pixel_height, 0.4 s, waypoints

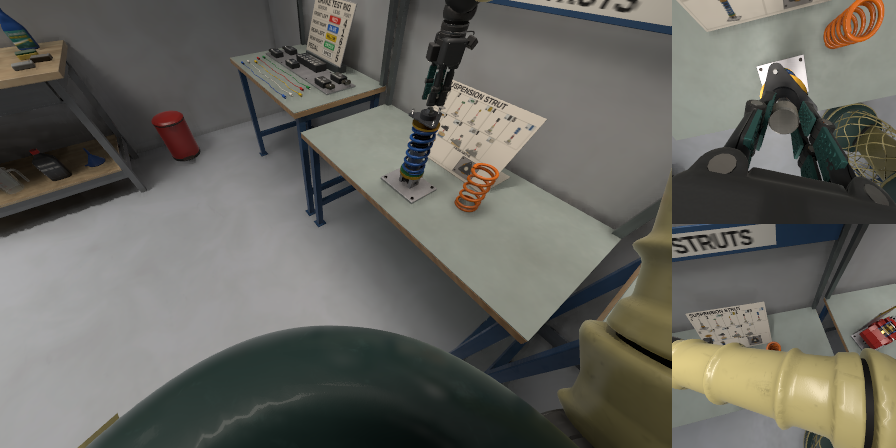R 292 313 751, 1 100 0, 7 0 -100, 33. Base. Camera 660, 0 77 64, 100 0 0

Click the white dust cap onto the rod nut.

R432098337500500500487 B500500500
